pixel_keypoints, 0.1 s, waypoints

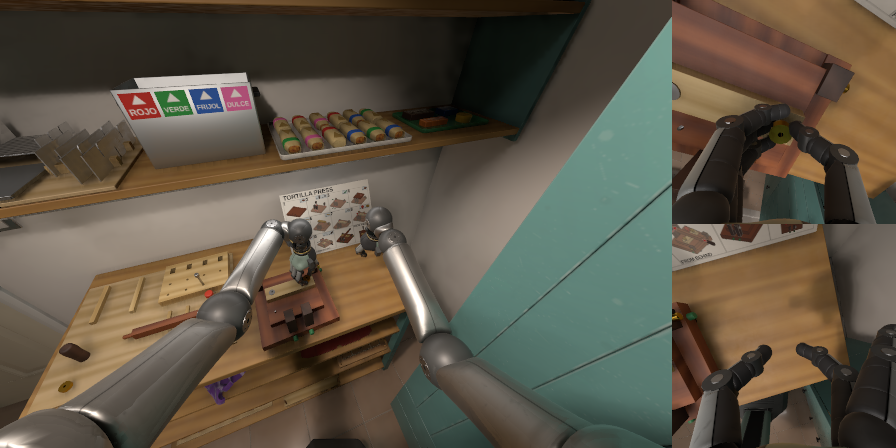R 132 109 841, 4 52 85, 99 -15 5, 27, tips 0 -23 145, 23 101 130, 0 22 147, -23 101 131. L -112 193 842, 0 74 68, 77 -43 47, 16, tips 0 14 144, 23 -3 142, 0 -20 146, -23 -15 146. Base. Head 0 41. Camera 810, 0 -75 -66

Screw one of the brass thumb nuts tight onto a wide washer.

R537520500530543500539540499t500500500i500502498m500500500r500502498 L467543501472573495467576507t500480490i500499500m500519493r500515494 B500500500 E499500
